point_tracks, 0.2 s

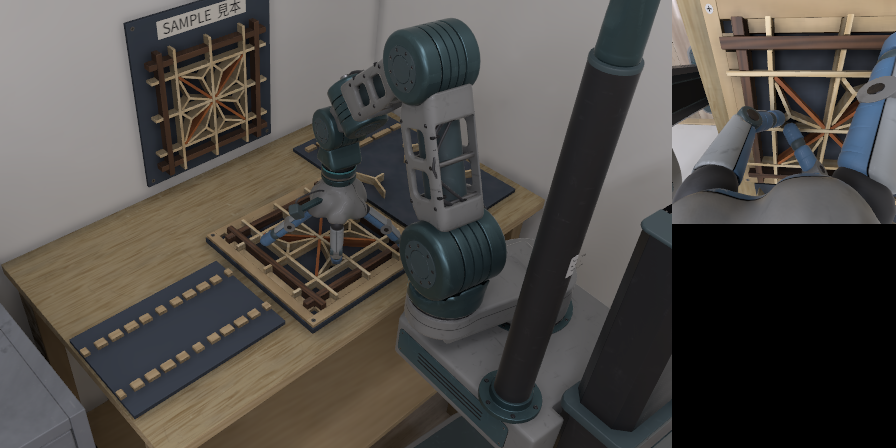R 2 49 1364, -2 80 60, 3 -60 80, 5, tips 0 -12 158, 129 0 133, 0 12 157, -126 0 136. Base. Camera 1759, 5 -77 -64
0: (337.2, 195.9, 1.293)
1: (335.6, 254.2, 1.354)
2: (336.0, 245.8, 1.374)
3: (0.000, -0.012, 0.158)
4: (0.129, 0.000, 0.133)
5: (0.000, 0.012, 0.157)
6: (-0.126, 0.000, 0.136)
base: (0.000, 0.000, 0.000)

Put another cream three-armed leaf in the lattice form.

0: (335.7, 195.7, 1.288)
1: (333.3, 254.0, 1.351)
2: (333.9, 243.9, 1.373)
3: (0.000, -0.014, 0.158)
4: (0.128, 0.000, 0.133)
5: (0.000, 0.014, 0.158)
6: (-0.125, 0.000, 0.136)
